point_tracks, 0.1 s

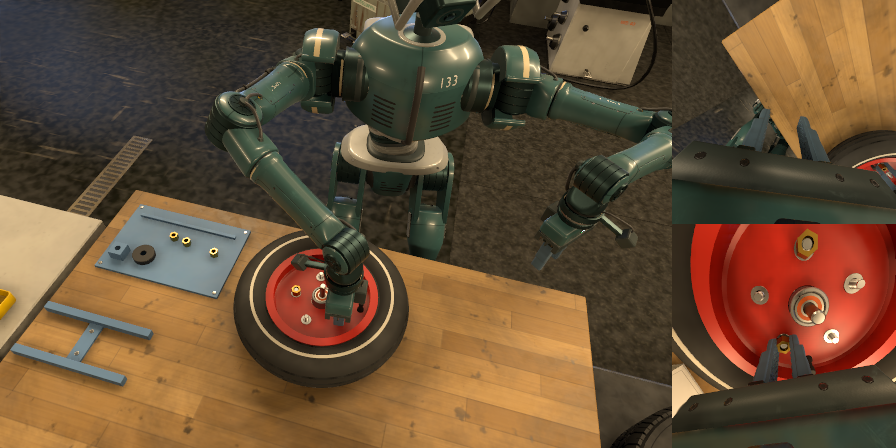R 8 180 917, -4 65 76, 15 -75 65, 16. L 407 64 890, -6 65 76, -82 40 -40, 39. Base. Camera 894, 5 -65 -76
0: (342.1, 280.1, 0.826)
1: (337.5, 321.6, 0.906)
2: (340.1, 305.6, 0.929)
10: (574.4, 215.3, 0.799)
11: (536.1, 262.9, 0.878)
12: (555.7, 249.8, 0.902)
base: (0.000, 0.000, 0.000)

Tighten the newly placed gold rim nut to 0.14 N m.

0: (342.0, 280.0, 0.826)
1: (337.6, 320.8, 0.907)
2: (340.0, 306.2, 0.928)
10: (574.2, 215.3, 0.799)
11: (536.0, 262.9, 0.878)
12: (555.5, 249.8, 0.902)
